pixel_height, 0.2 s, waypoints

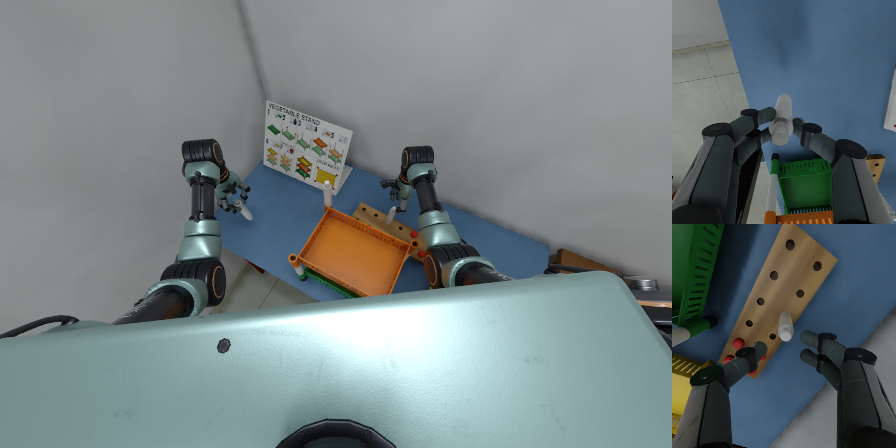R 229 716 448, 0 100 0, -5 0 100, 36, tips 0 -27 146, 12 26 147, -12 26 146. L -330 654 407, 0 100 0, 65 0 76, 13, tips 0 15 144, 12 -16 146, -12 -14 146. Base. Camera 899, 0 89 45, 100 0 0

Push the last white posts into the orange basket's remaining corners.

R395203175500500500499t500500500i500500500m500500500 L238203245500500500487t500473486i500524489m500521490 B500500500
